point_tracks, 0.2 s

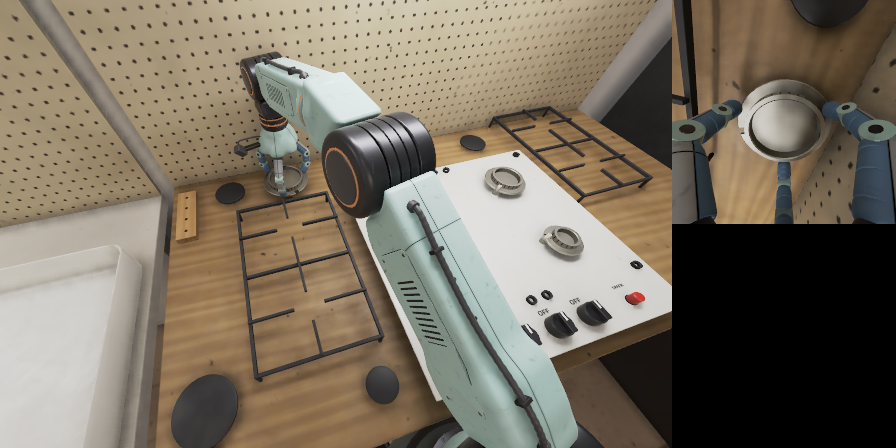R -135 -129 724, 0 61 79, -3 -79 61, 99, tips 0 -60 147, 49 28 147, -48 28 147. Base. Head -17 53. Camera 1350, 0 -61 -79
0: (276.1, 134.8, 0.629)
1: (281.9, 190.4, 0.688)
2: (285.5, 159.6, 0.761)
3: (0.000, -0.060, 0.147)
4: (0.049, 0.028, 0.147)
5: (-0.048, 0.028, 0.147)
base: (0.000, 0.000, 0.000)
head: (-0.300, 0.918)

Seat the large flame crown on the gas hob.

0: (276.2, 135.6, 0.631)
1: (282.3, 188.7, 0.695)
2: (285.4, 162.1, 0.757)
3: (0.000, -0.054, 0.147)
4: (0.039, 0.022, 0.147)
5: (-0.038, 0.022, 0.147)
